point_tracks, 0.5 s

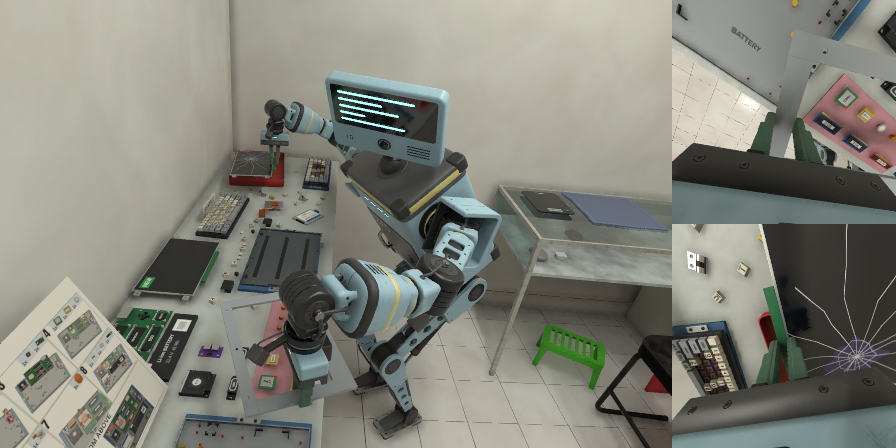R -252 -259 1763, -8 88 48, -99 -3 -12, 11. L -61 298 763, -7 88 48, -36 -47 81, 26. Base. Camera 742, 9 -87 -48
0: (273.9, 131.2, 1.706)
1: (277.3, 160.0, 1.765)
2: (269.6, 159.6, 1.761)
10: (303.4, 340.4, 0.706)
11: (297.0, 381.0, 0.781)
12: (304.6, 401.3, 0.744)
base: (0.000, 0.000, 0.000)

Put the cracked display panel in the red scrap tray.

0: (275.4, 125.7, 1.806)
1: (277.1, 153.0, 1.864)
2: (272.4, 152.7, 1.861)
10: (303.4, 340.1, 0.705)
11: (299.0, 386.1, 0.770)
12: (302.4, 395.0, 0.754)
